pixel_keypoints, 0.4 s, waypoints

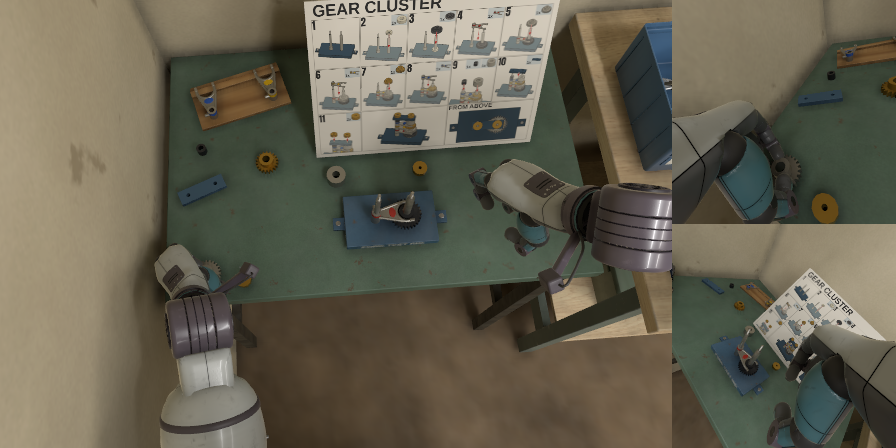R 243 -6 835, 1 33 94, -53 -80 29, 20, tips 25 30 134, 26 86 135, 9 54 93. L -235 91 1018, 14 16 98, 78 58 -21, 10, tips 24 -36 133, 26 -78 135, 9 -55 93. Camera 1849, -1 -33 -95

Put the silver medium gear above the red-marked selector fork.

R686445500671510499652474501t500500500i500500500m500500500 L342564496373577498365567495t501486494i503516493m500500493
